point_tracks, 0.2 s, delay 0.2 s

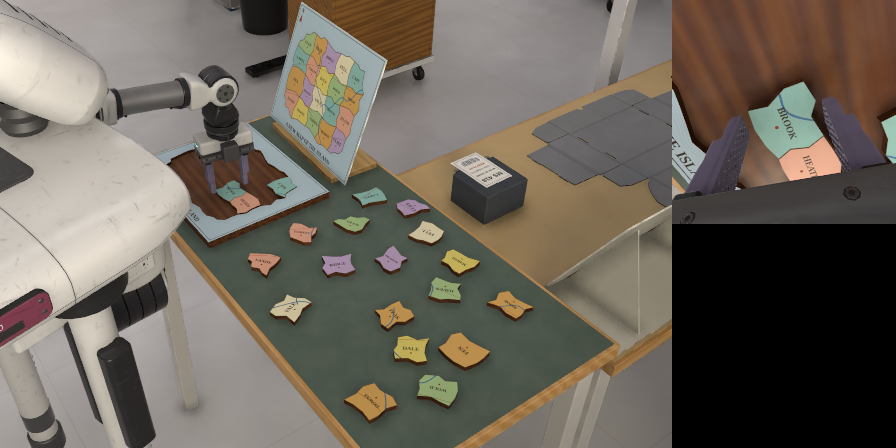R -226 -88 1617, 1 79 62, 89 -29 35, 60. Base. Camera 973, -1 -78 -62
0: (221.6, 131.7, 1.543)
1: (209.2, 186.0, 1.603)
2: (245.1, 175.8, 1.631)
base: (0.000, 0.000, 0.000)

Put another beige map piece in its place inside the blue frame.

0: (237.3, 132.4, 1.502)
1: (220.5, 189.3, 1.559)
2: (263.8, 176.5, 1.593)
